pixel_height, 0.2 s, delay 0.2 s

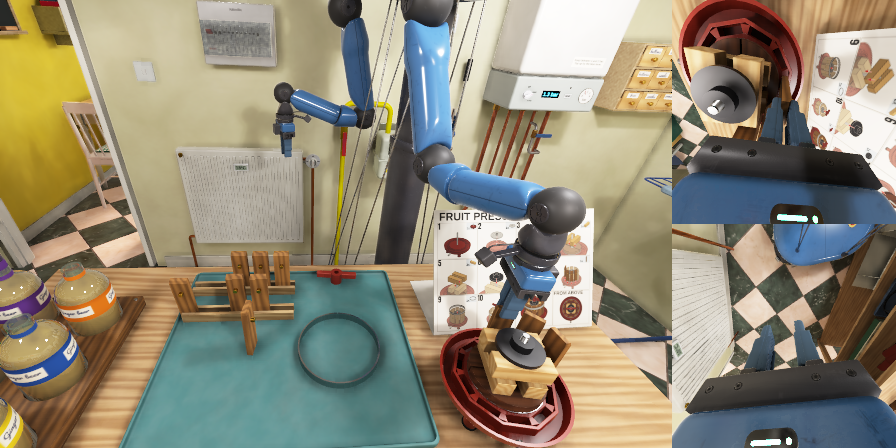R -181 433 1227, 0 100 0, 41 0 -91, 30. L 356 451 433, 0 100 1, 11 -1 99, 11. Base. Camera 617, 2 53 85, 100 -5 0

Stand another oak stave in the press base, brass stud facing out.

R285151184 L506309164499500500515 B500500500
